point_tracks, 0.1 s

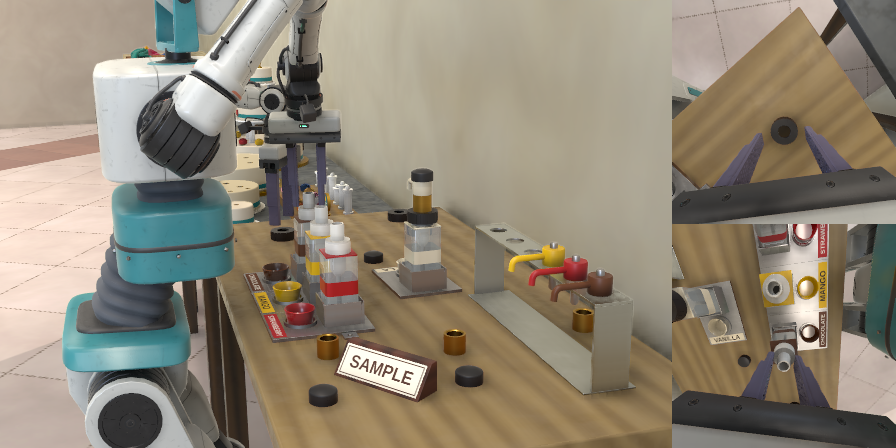R -51 -48 1703, 3 91 42, -100 2 4, 37. L -121 -20 2023, 3 97 25, 29 -25 92, 76. Base. Camera 1364, -3 -97 -25
0: (304.7, 137.3, 1.652)
1: (322.8, 197.2, 1.702)
2: (292.8, 197.9, 1.704)
10: (278.7, 161.5, 1.993)
11: (288.2, 209.2, 2.067)
12: (273.2, 219.5, 1.979)
base: (0.000, 0.000, 0.000)

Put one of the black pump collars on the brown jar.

0: (304.3, 130.2, 1.649)
1: (322.6, 190.5, 1.698)
2: (292.6, 191.2, 1.701)
10: (278.9, 166.4, 1.996)
11: (288.4, 213.9, 2.070)
12: (273.4, 224.3, 1.982)
